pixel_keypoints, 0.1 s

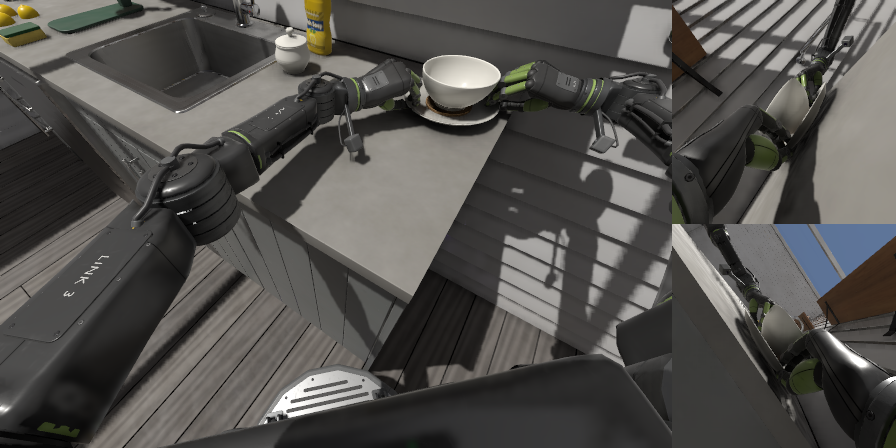R 342 -261 589, -60 -4 80, -71 -43 -56, 0, tips 13 42 123, 20 56 125, 3 53 125, -12 50 122, -27 52 109. L 161 -266 592, 60 -5 80, -70 44 56, 0, tips 14 -39 124, 23 -53 125, 6 -51 124, -10 -43 56, -22 -42 51. Camera 342, 0 -59 -81

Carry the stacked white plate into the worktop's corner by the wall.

R726288505659321508656312509t504538477i499475487m501491495r500501500l500500500 L554287502571319507579310508t504457473i495521489m498517489r499500501l500500500
